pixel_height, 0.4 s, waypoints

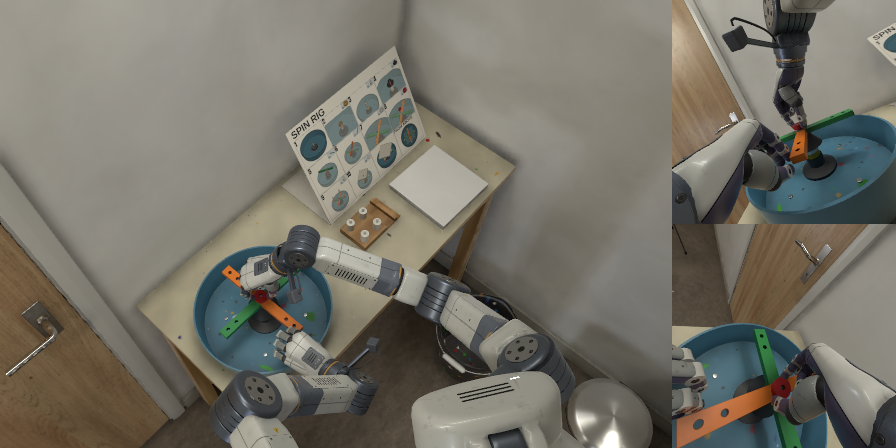R -174 1340 624, 0 100 0, -100 0 -6, 12, tips 14 28 124, 16 66 124, 7 44 63, -10 41 57, -22 41 51. L -100 1366 532, -43 74 51, 68 64 -35, 3, tips 15 -38 124, 21 -56 125, 4 -56 125, -12 -56 122, -27 -58 109. Camera 1470, 0 85 52, 100 0 0

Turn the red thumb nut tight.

R260295128500568499488t506536484i505466484m500501499r500500500l501499500 L290337104t500500500i500500500m499500500r500500500l500500500
